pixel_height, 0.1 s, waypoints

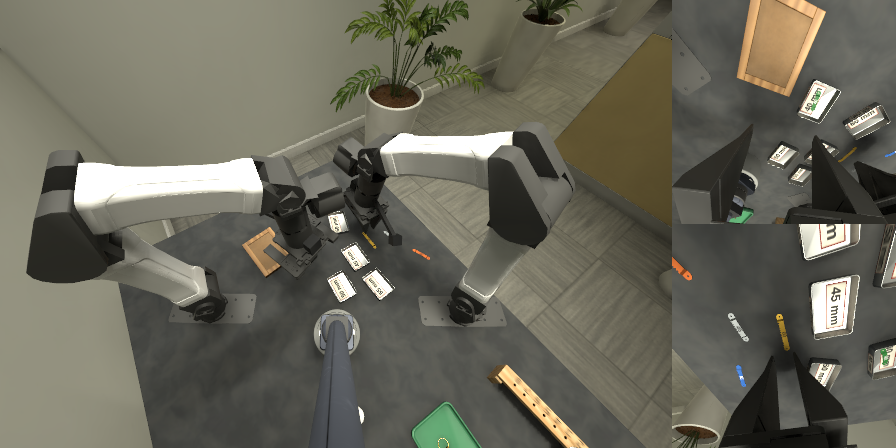R 89 585 354, -7 99 10, -84 -1 -54, 24. L -100 535 271, 8 100 -5, 64 -1 76, 75. Camera 631, 0 85 53, 100 0 0

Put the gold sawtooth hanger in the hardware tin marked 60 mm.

R366233021500499500500 L292246097501499501499
